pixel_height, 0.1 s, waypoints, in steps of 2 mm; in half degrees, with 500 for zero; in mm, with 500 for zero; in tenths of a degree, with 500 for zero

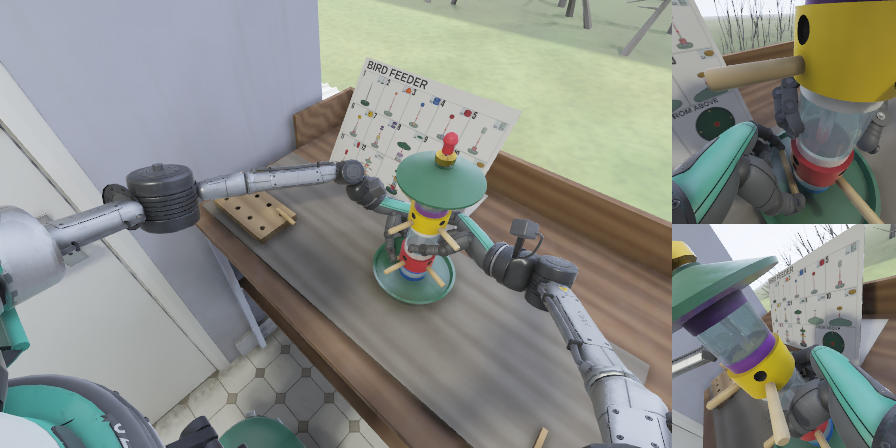R 146 464 386, -89 40 21, 23 0 97, 43, tips 16 16 124, 23 72 124, 6 76 124, -10 43 56, -22 41 51. L 155 559 423, 18 82 -54, -95 0 -32, 45, tips 16 -5 124, 15 -85 125, 7 -44 64, -10 -41 57, -22 -41 52. Base. Camera 1538, -1 74 67, 100 1 0

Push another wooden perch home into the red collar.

R416235537499501501485t503547483i498477493m500476489r500499501l501499501 L410247494500500500485t499487500i500512500m500499499r500500500l501500500 B500500500
